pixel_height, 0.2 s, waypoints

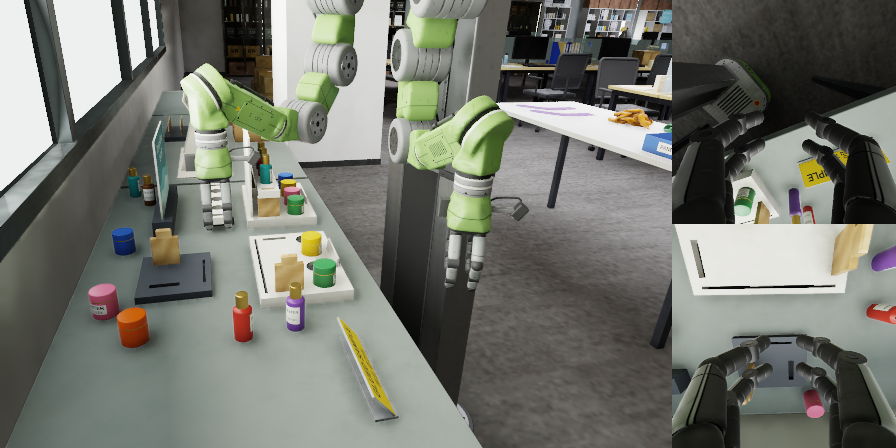R -228 387 918, 1 100 -1, 24 -1 -97, 28, tips 19 -22 146, 18 21 147, -18 22 147, -18 -22 147. L 225 406 744, 0 100 0, -19 0 -98, 45, tips 18 31 146, 18 -30 146, -18 -30 147, -18 31 146. Base. Camera 536, 1 39 92, 100 -3 0

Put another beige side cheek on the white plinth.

R195216142500500501499t500500500i500501501m500500500r500500500 L459272130500500500501t500500500i500500500m500500500r500500500 B500500500
